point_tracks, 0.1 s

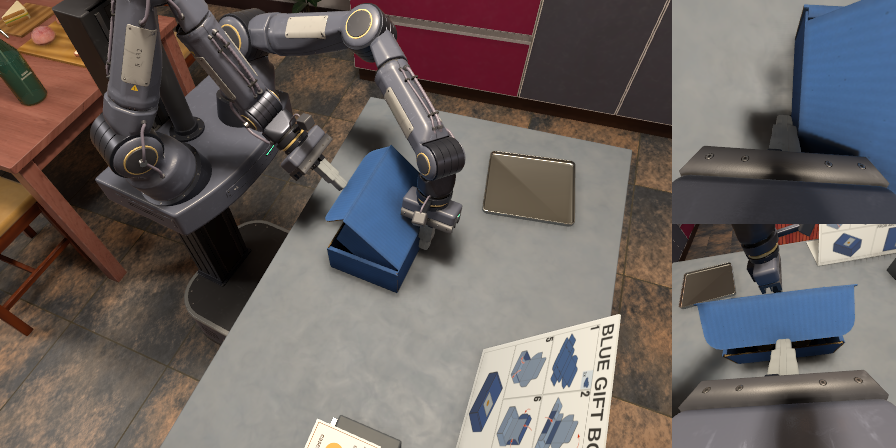R 8 -86 1027, 72 65 23, -50 72 -48, 0. L 192 40 1038, 0 71 70, -85 -36 38, 0. Base. Camera 1759, -10 -60 -79
0: (297.4, 143.7, 1.000)
1: (341.2, 179.4, 1.032)
2: (336.6, 185.7, 1.023)
10: (431.7, 199.9, 0.954)
11: (419.8, 239.8, 1.042)
12: (428.4, 243.3, 1.034)
base: (0.000, 0.000, 0.000)

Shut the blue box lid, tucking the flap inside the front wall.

0: (303.5, 150.8, 1.007)
1: (346.8, 186.1, 1.039)
2: (342.2, 192.4, 1.030)
10: (431.1, 200.4, 0.956)
11: (419.3, 240.2, 1.043)
12: (427.8, 243.7, 1.036)
